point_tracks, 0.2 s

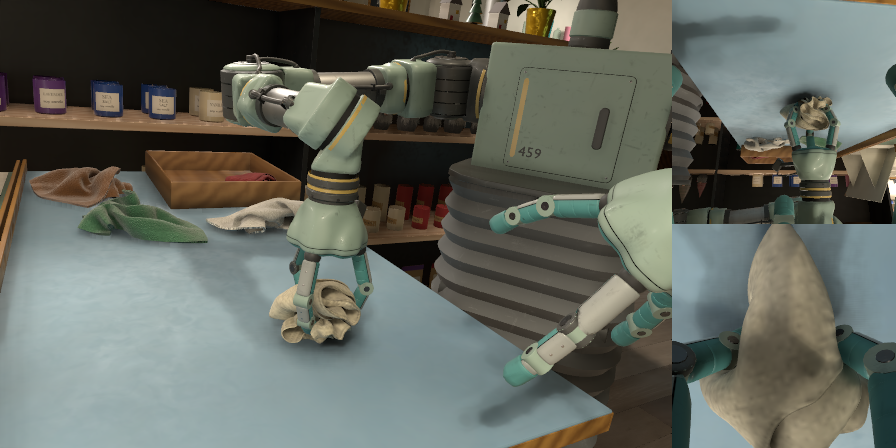R -20 112 640, -10 95 29, 59 29 -75, 35, tips 0 -28 147, 22 12 147, -21 12 146. L 180 67 431, -42 54 73, -56 48 -68, 142, tips 0 82 147, 71 -41 147, -71 -41 147. Base. Camera 320, 10 -95 -28
0: (328.2, 221.4, 0.605)
1: (306.9, 304.8, 0.660)
2: (332.1, 323.5, 0.619)
3: (0.000, -0.028, 0.147)
4: (0.022, 0.012, 0.147)
5: (-0.021, 0.012, 0.146)
10: (681.3, 225.0, 0.344)
11: (520.6, 368.2, 0.376)
12: (574.4, 252.4, 0.486)
13: (0.000, 0.082, 0.147)
14: (0.071, -0.041, 0.147)
15: (-0.071, -0.041, 0.147)
base: (0.000, 0.000, 0.000)

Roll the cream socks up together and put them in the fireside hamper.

0: (328.8, 208.9, 0.600)
1: (307.6, 294.3, 0.655)
2: (332.2, 311.8, 0.615)
3: (0.000, -0.027, 0.147)
4: (0.021, 0.012, 0.147)
5: (-0.019, 0.011, 0.146)
10: (681.6, 224.8, 0.344)
11: (520.8, 367.9, 0.376)
12: (574.5, 252.2, 0.486)
